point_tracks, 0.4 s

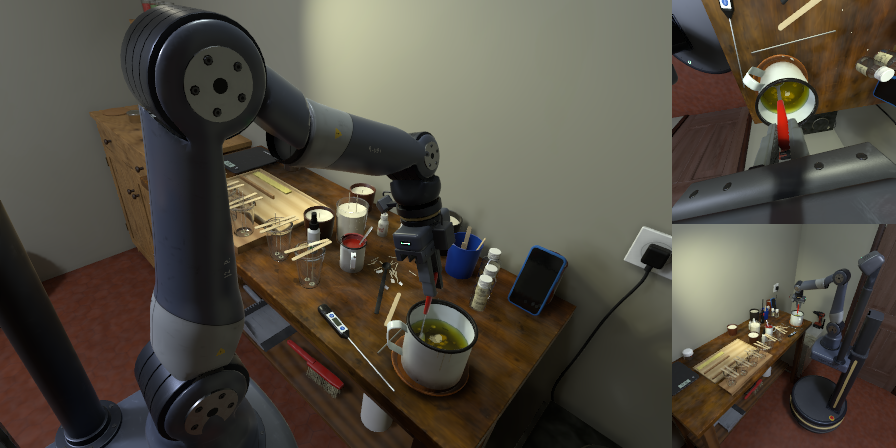R 164 103 642, 24 91 34, 61 -41 68, 15. Base. Camera 618, 4 -84 -54
0: (420.4, 219.0, 0.601)
1: (427.2, 289.4, 0.630)
2: (436.3, 278.5, 0.654)
base: (0.000, 0.000, 0.000)

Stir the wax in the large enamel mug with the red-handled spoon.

0: (456.8, 229.8, 0.580)
1: (462.5, 301.0, 0.611)
2: (469.0, 291.7, 0.630)
